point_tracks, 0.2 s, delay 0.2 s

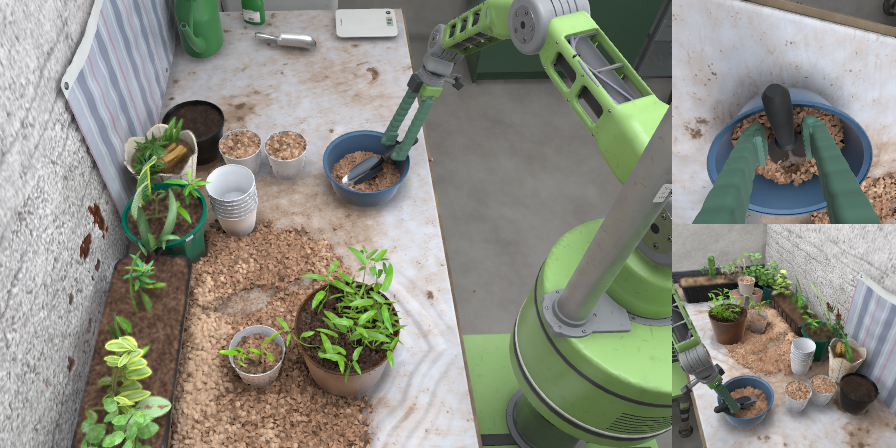R 160 -213 1620, -34 68 65, 37 73 -57, 42. Camera 1263, 0 -62 -79
0: (412.0, 109.8, 1.542)
1: (388.9, 137.8, 1.638)
2: (398.4, 152.5, 1.602)

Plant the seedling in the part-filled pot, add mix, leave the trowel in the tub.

0: (415.0, 95.3, 1.505)
1: (389.5, 122.4, 1.607)
2: (402.6, 142.0, 1.560)
